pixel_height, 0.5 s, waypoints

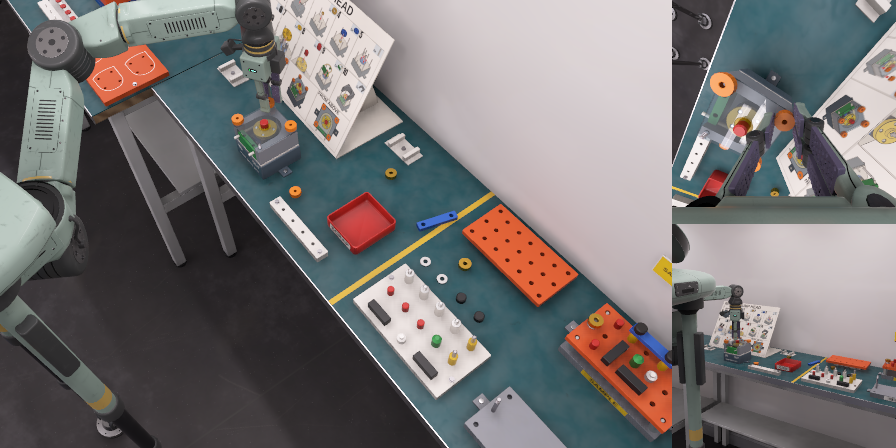R -174 1026 1015, 0 100 0, 35 0 94, 23. Base. Camera 1144, -2 83 56, 100 3 0

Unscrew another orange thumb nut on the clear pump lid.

R267098118500511500515
